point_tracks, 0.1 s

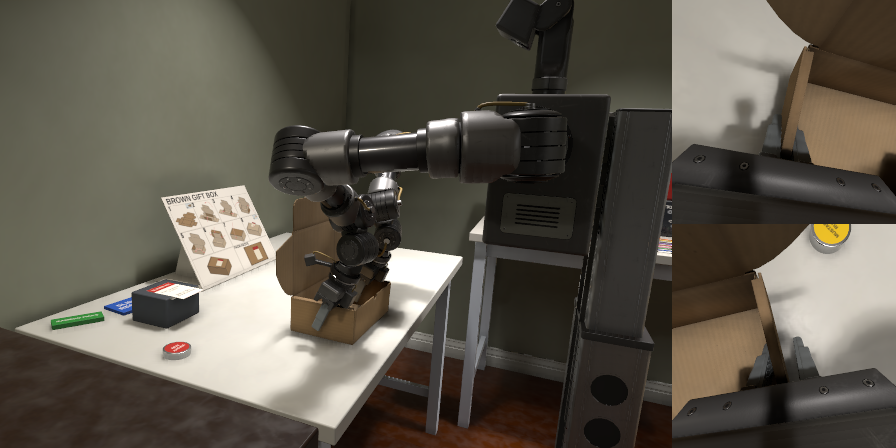R 64 197 1324, -35 83 44, 45 -26 85, 27. L -39 230 1095, -42 85 33, 41 -15 90, 9. Base. Camera 476, 4 -98 -19
0: (374.0, 259.2, 1.271)
1: (354.1, 296.5, 1.304)
2: (361.0, 290.0, 1.344)
10: (339.9, 280.3, 1.055)
11: (321.0, 319.9, 1.108)
12: (315.5, 324.1, 1.082)
base: (0.000, 0.000, 0.000)

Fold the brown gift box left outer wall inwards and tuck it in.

0: (374.6, 261.8, 1.275)
1: (353.9, 298.1, 1.309)
2: (360.7, 291.6, 1.349)
10: (339.4, 280.9, 1.056)
11: (319.6, 320.7, 1.106)
12: (315.0, 324.2, 1.084)
